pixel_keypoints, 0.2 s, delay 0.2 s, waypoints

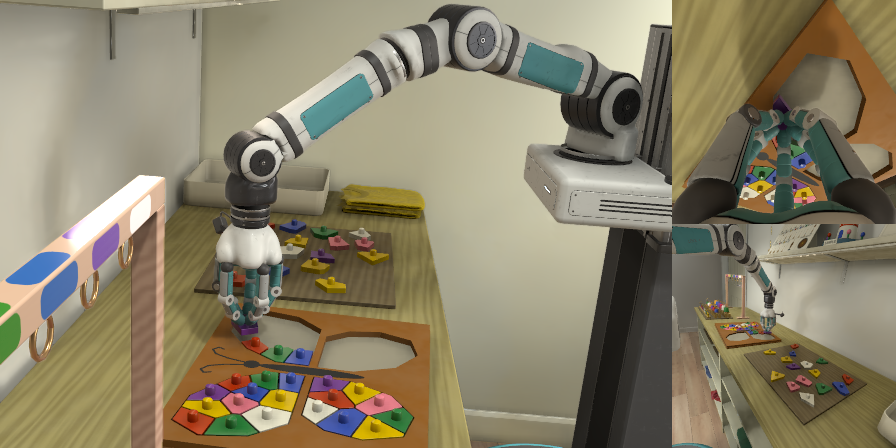R -141 141 1253, -7 96 29, 94 16 -31, 8, tips 0 -14 146, 11 -3 146, 6 9 146, -7 9 146, -13 -4 146. Base. Camera 1313, 7 -96 -28

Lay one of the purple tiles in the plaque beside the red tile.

R413526501404633500415636502t500511494i481506487m493489492r510485489l516506490 B500500500
